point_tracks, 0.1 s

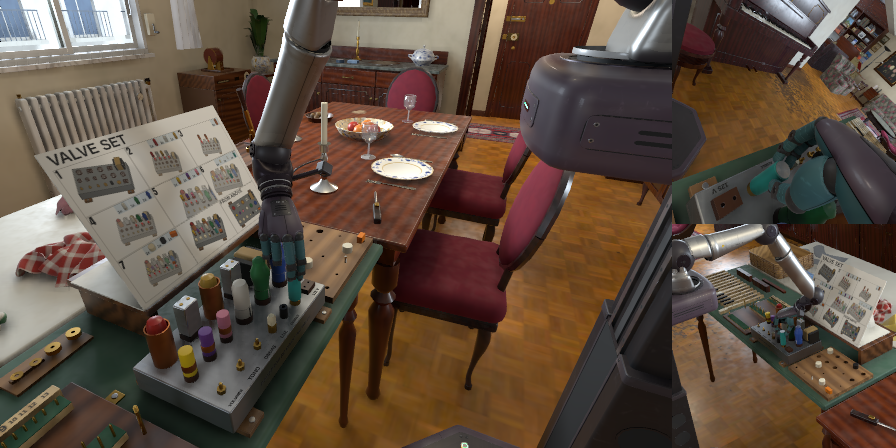R -79 86 703, 3 94 33, 24 31 -92, 19, tips 15 29 124, 24 63 126, 6 64 124, -10 41 65, -21 39 59. Base. Camera 558, 2 -87 -49
0: (287.9, 207.7, 0.664)
1: (291.1, 264.9, 0.721)
2: (294.0, 273.8, 0.686)
3: (0.015, 0.029, 0.124)
4: (0.024, 0.063, 0.126)
5: (0.006, 0.064, 0.124)
6: (-0.010, 0.041, 0.065)
7: (-0.021, 0.039, 0.059)
base: (0.000, 0.000, 0.000)

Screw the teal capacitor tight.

0: (292.7, 207.5, 0.664)
1: (294.4, 266.5, 0.714)
2: (292.0, 271.9, 0.692)
3: (0.017, 0.051, 0.116)
4: (0.022, 0.052, 0.122)
5: (0.006, 0.056, 0.121)
6: (-0.010, 0.041, 0.063)
7: (-0.020, 0.039, 0.056)
